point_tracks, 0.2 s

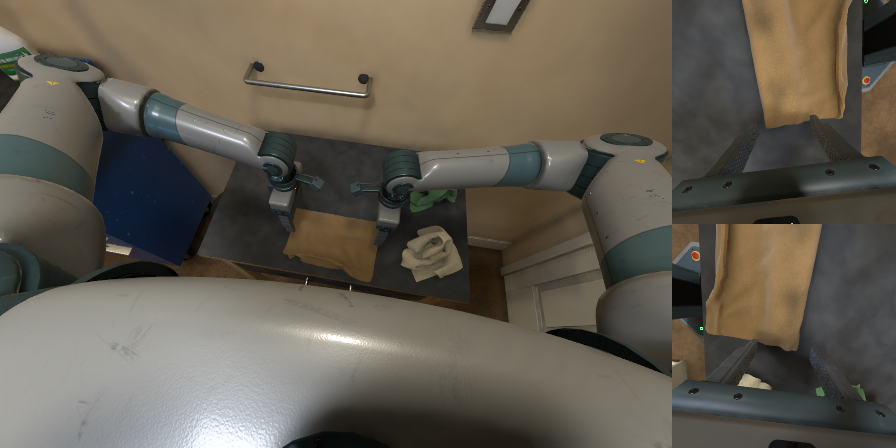R 129 5 722, 0 41 91, 19 -90 40, 92. L -122 -33 740, -1 42 91, -19 89 -41, 92. Base. Camera 1471, 0 -41 -91
0: (387.1, 205.3, 0.613)
1: (376.9, 242.5, 0.700)
2: (381.4, 207.9, 0.745)
10: (287.6, 190.4, 0.631)
11: (289.4, 228.9, 0.716)
12: (299.1, 196.2, 0.763)
base: (0.000, 0.000, 0.000)

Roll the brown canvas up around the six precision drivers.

0: (385.3, 209.0, 0.628)
1: (375.5, 244.9, 0.716)
2: (380.1, 210.9, 0.760)
10: (289.1, 194.1, 0.647)
11: (290.6, 231.3, 0.733)
12: (300.1, 199.1, 0.779)
